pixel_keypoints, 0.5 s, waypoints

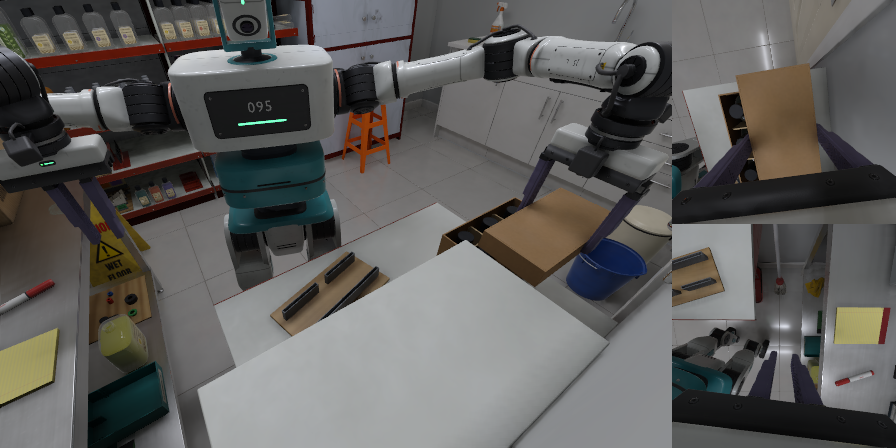R -412 15 537, 2 76 65, -92 28 -29, 26. L 397 3 543, 0 75 66, 52 56 -64, 109. Base. Camera 586, -2 -76 -65

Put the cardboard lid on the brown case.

R230425500 L710403582708512586652458563 B500500500
